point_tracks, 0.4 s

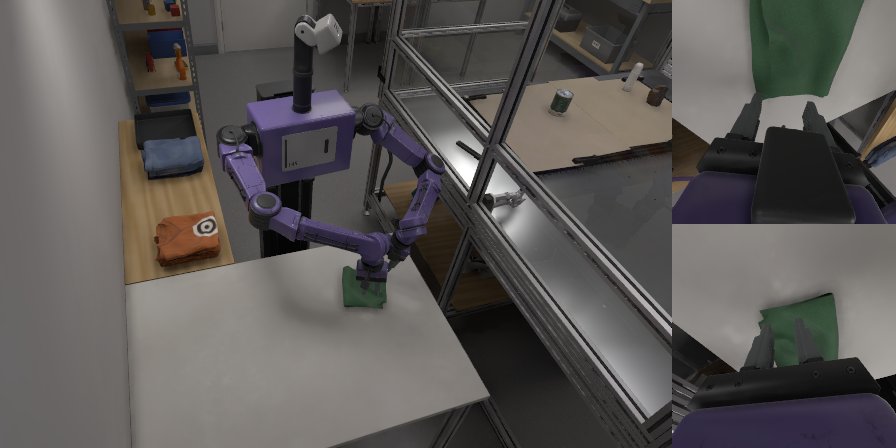R 112 215 1562, 1 72 69, -99 -7 8, 31. L 153 137 1672, -44 61 66, -89 -38 -24, 60. Base. Camera 1329, 7 -71 -70
0: (371.2, 265.0, 1.479)
1: (377.5, 290.0, 1.560)
2: (361.7, 288.7, 1.564)
10: (397.3, 242.3, 1.593)
11: (369.1, 258.4, 1.662)
12: (389.0, 266.7, 1.681)
base: (0.000, 0.000, 0.000)

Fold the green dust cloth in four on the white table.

0: (364.4, 260.8, 1.494)
1: (371.6, 285.5, 1.576)
2: (355.1, 284.5, 1.580)
10: (401.2, 226.9, 1.569)
11: (373.3, 244.5, 1.641)
12: (393.8, 252.6, 1.658)
